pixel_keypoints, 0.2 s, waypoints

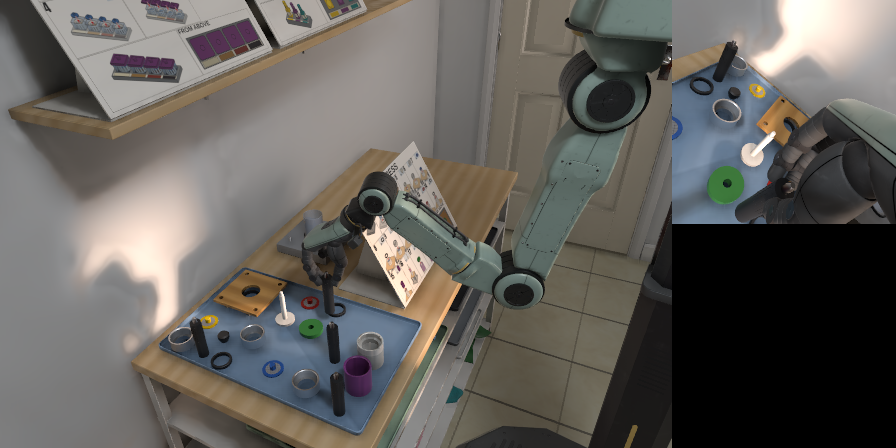R -23 123 1168, 6 85 53, -91 -17 38, 16, tips 20 36 148, 31 70 150, 9 73 150, -13 51 68. Base. Camera 877, -6 -84 -53

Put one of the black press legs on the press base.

R478493527486558530478557522t501510497i499495498m500495498r500499501 B500500500
